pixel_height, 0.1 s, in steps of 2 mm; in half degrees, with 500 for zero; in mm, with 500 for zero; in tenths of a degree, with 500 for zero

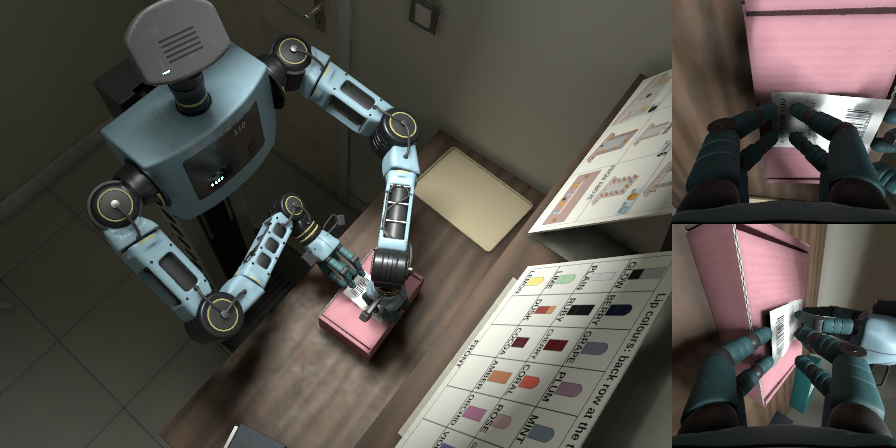R 21 1204 488, 66 53 -53, 42 -85 -33, 24, tips 18 -20 131, 19 20 131, -19 20 131, -19 -20 131. L 99 1222 422, 3 100 -2, -78 3 62, 12, tips 18 14 130, 19 -14 131, -19 -14 131, -19 14 130. Base. Camera 2151, -1 89 46, 100 1 0

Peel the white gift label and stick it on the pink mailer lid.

R348275474500500500499t500500500i500500500m500500500r500499500 L384307461500500500488t500495499i500510496m500510496r500492497
